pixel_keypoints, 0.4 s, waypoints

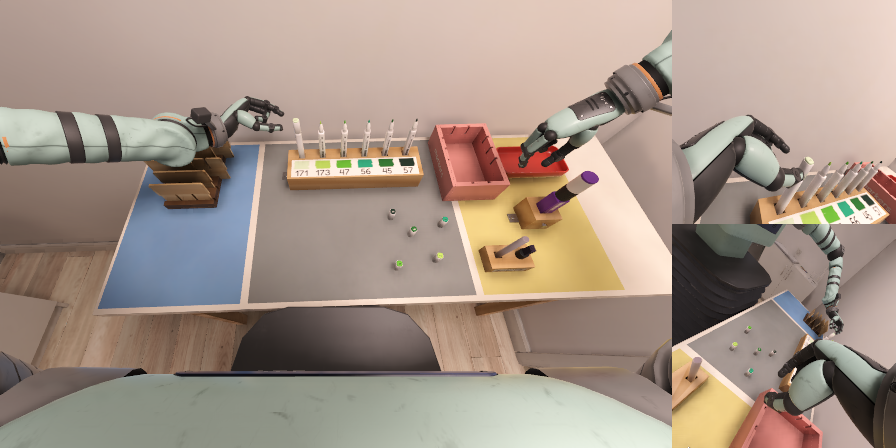R 339 -106 431, 3 49 87, -100 3 2, 14, tips 13 20 104, 13 58 105, 5 36 62. L -122 -219 537, 94 12 33, 2 91 -41, 15, tips 13 -20 104, 13 -59 105, 6 -36 58. Base. Head 0 57. Camera 552, 0 -43 -90

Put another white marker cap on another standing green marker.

R758308501709405500685406501t500501500i500500500m500500500 L379319499440354496441333501t500500500i500500500m500500503 B500500500
